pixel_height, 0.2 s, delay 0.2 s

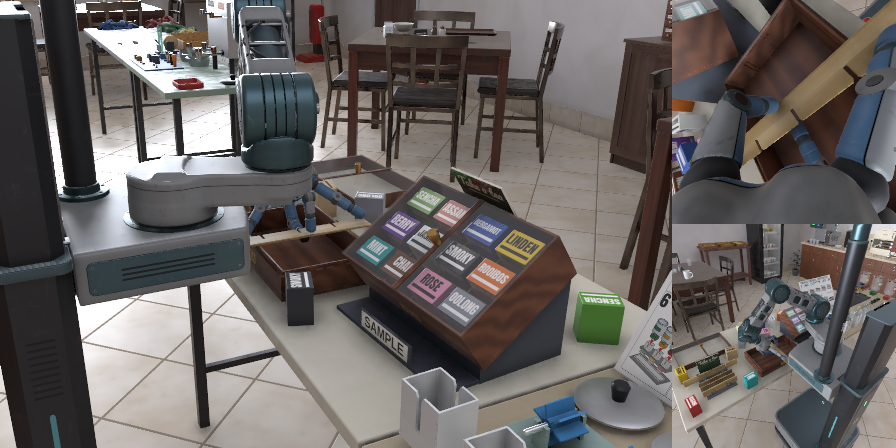R -55 529 1309, 30 71 -64, -30 71 64, 28, tips 0 -23 157, 124 0 138, 0 23 157, -124 0 138. Base. Camera 594, 0 37 93, 100 -1 0

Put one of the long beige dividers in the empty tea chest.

R306228067500500500495t500504500i500500500m500496500r500500500 B500500500
